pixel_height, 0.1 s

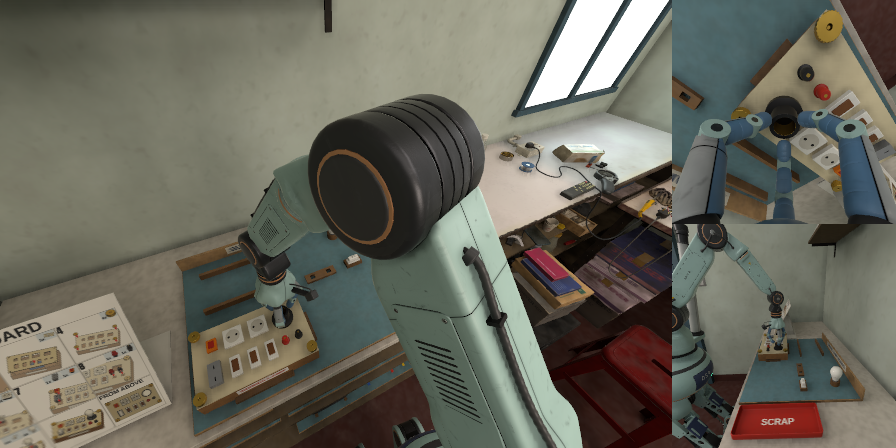R -139 621 324, -2 100 -2, -75 -3 -66, 35, tips 0 -25 145, 23 14 146, -22 13 145. Base. Camera 732, 0 70 71, 100 0 0

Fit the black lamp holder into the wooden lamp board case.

R280308112500500500502t500498501i500500500m499501501 B500500500
